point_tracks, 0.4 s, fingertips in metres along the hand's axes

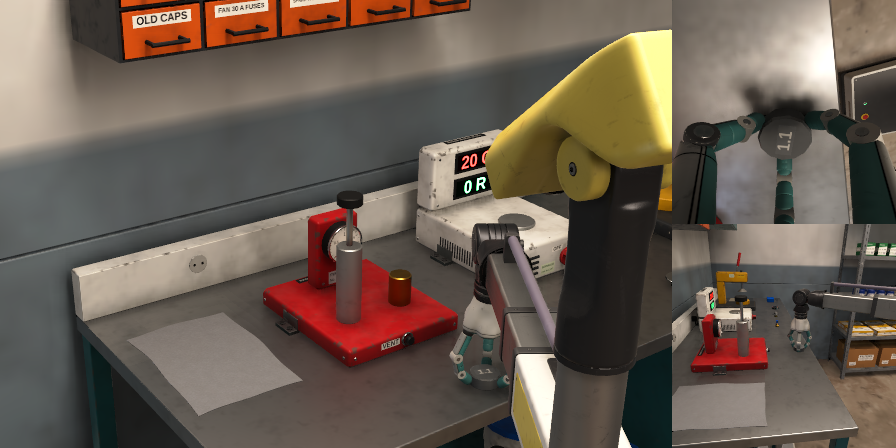R 259 259 1822, -1 92 39, -19 39 -90, 49, tips 0 -31 146, 29 16 146, -29 17 146. Camera 978, 1 -92 -40
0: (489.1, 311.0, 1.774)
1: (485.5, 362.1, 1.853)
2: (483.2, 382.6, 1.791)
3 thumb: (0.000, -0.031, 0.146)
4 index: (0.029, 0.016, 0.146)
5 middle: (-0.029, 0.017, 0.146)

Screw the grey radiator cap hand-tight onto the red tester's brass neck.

0: (490.0, 298.9, 1.765)
1: (486.1, 352.9, 1.837)
2: (484.3, 368.7, 1.788)
3 thumb: (0.000, -0.005, 0.135)
4 index: (-0.003, -0.002, 0.129)
5 middle: (0.002, -0.001, 0.129)
